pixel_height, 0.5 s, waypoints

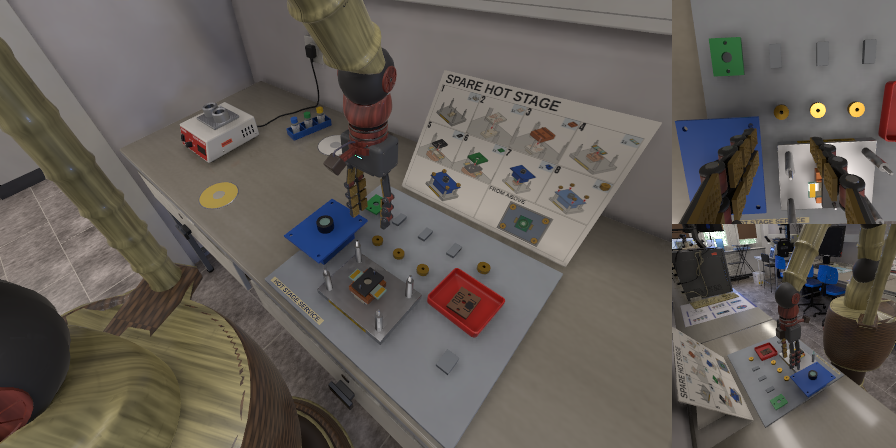R 22 482 478, 0 100 -1, 71 -1 -70, 58. Base. Camera 615, -8 73 68, 99 10 0

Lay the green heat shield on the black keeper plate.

R375181115501500500500 B500500500
